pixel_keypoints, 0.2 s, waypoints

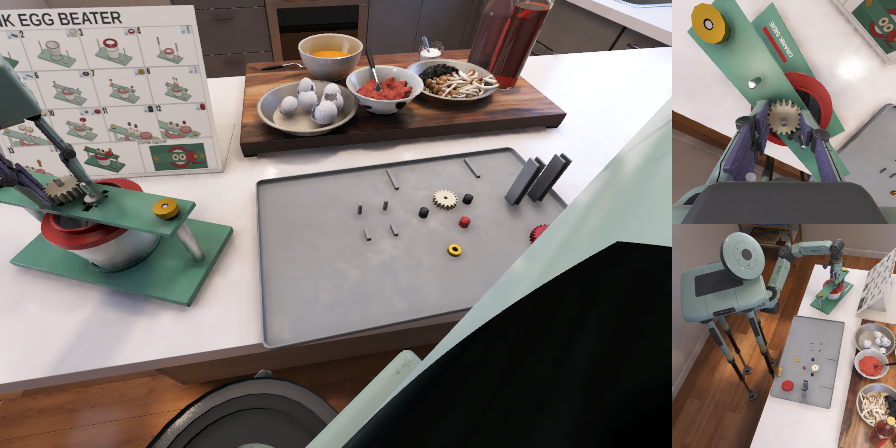R -376 -58 396, 0 63 77, 75 -51 42, 38. Base. Head -40 50. Camera 422, 0 -64 -77

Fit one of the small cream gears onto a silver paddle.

R144307503192454496251419508 B500500500
